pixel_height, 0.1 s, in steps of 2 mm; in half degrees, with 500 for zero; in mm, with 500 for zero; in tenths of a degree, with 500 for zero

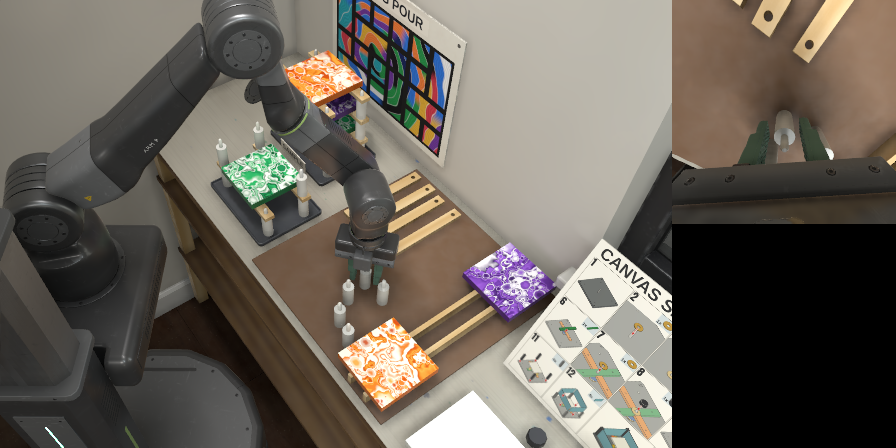R 60 1077 740, 0 100 0, 97 0 -25, 36. Base. Camera 1919, 0 78 63, 100 0 0

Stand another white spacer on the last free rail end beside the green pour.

R364274421500500500464 B500500500
